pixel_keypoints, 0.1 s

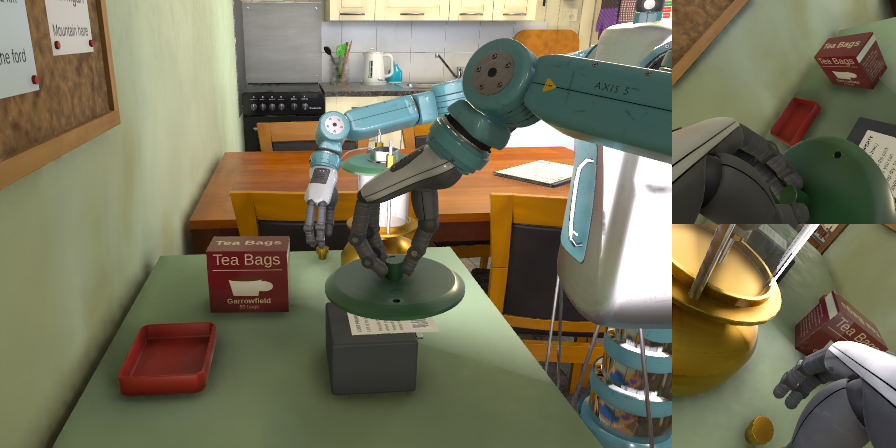R -27 23 1144, 1 95 32, -32 31 -89, 52, tips 15 13 124, 24 80 125, 7 80 125. L 65 42 622, 0 95 32, 96 8 -26, 11, tips 16 -33 124, 24 -59 125, 7 -60 125. Base. Camera 441, 0 -95 -32

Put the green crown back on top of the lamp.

R485430500492508498481523502t500500500i500500500m500500500 L551322525556483527539481521t501480492i498511496m499512494
